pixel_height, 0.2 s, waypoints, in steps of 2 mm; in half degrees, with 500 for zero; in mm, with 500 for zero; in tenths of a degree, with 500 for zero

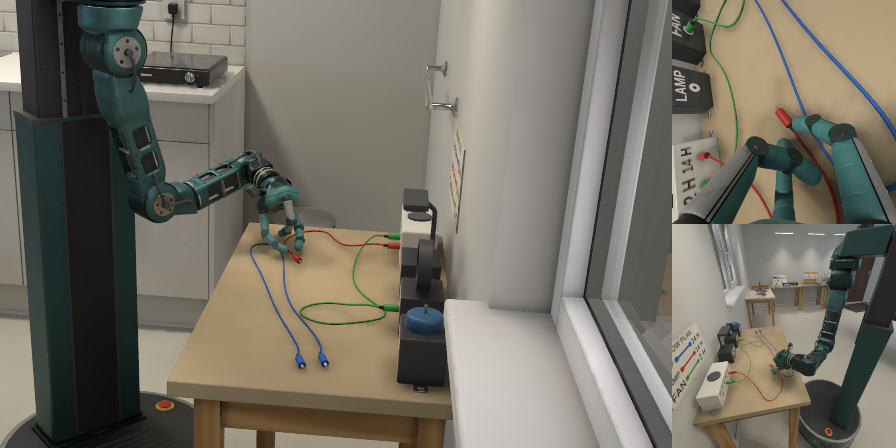R -63 693 1838, 36 74 -56, -41 67 62, 30, tips 0 29 107, 18 10 152, -17 10 153. Base. Camera 1487, 2 33 94, 100 -5 0

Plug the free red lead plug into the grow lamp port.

R293250390500499500499t500500500i500500500m500500500 B500500500
